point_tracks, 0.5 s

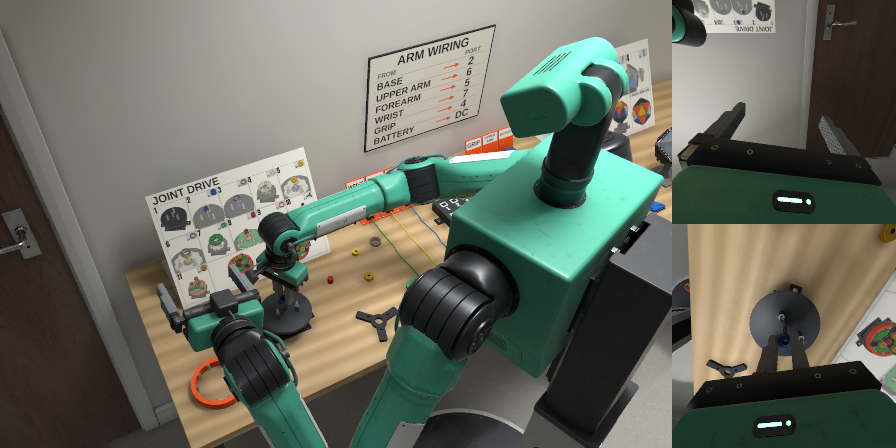R -121 170 1396, -1 72 69, -85 -37 38, 18. L -220 94 961, -53 -53 66, -84 22 -50, 110. Base. Camera 1996, 1 -72 -69
0: (280.5, 261.0, 1.313)
1: (290.0, 299.3, 1.389)
2: (276.6, 292.4, 1.403)
10: (229.3, 330.0, 0.882)
11: (158.4, 292.7, 0.928)
12: (235.4, 271.3, 0.994)
base: (0.000, 0.000, 0.000)

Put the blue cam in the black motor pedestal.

0: (280.7, 263.8, 1.318)
1: (286.9, 300.2, 1.398)
2: (280.0, 296.6, 1.405)
10: (229.3, 330.1, 0.882)
11: (158.4, 292.7, 0.928)
12: (235.4, 271.3, 0.994)
